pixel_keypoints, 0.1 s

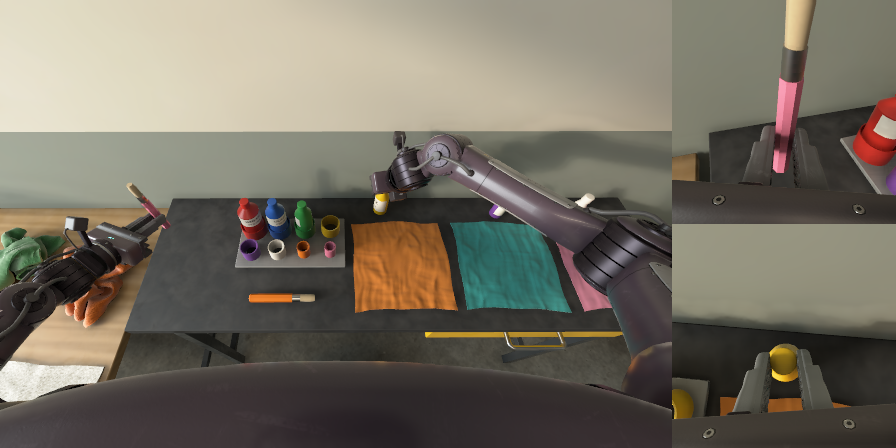R 131 -96 783, -9 5 99, 99 -14 9, 22. L -421 -13 688, 32 -56 76, 94 29 -19, 15. Base. Head 0 57. Camera 1568, 0 -54 -84

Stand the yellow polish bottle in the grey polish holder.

R561431496542446497554442496 L274539500325493501315487499 B500500500 E500500
